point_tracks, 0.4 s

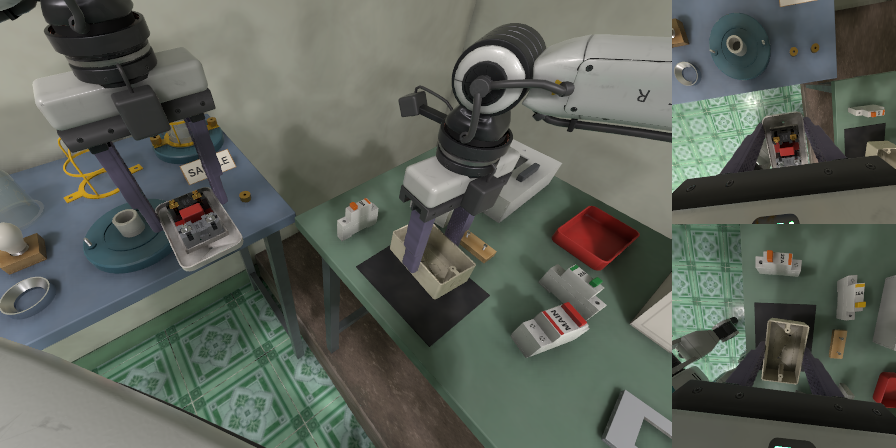R 140 40 467, 0 67 74, 87 -37 33, 65. L -186 -23 397, 1 67 75, 82 -43 38, 71. Base. Head 21 48. Camera 456, 0 -67 -74
0: (453.0, 189.3, 0.378)
1: (407.6, 262.1, 0.453)
2: (452.1, 239.2, 0.481)
10: (142.3, 116.4, 0.308)
11: (220.9, 190.0, 0.414)
12: (148.7, 220.0, 0.380)
base: (0.000, 0.000, 0.000)
head: (0.359, 0.839)

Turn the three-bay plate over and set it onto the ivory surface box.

0: (443.7, 214.8, 0.412)
1: (406.2, 279.9, 0.485)
2: (441.8, 254.9, 0.517)
10: (132.6, 114.9, 0.306)
11: (210.6, 190.7, 0.411)
12: (143.6, 217.8, 0.379)
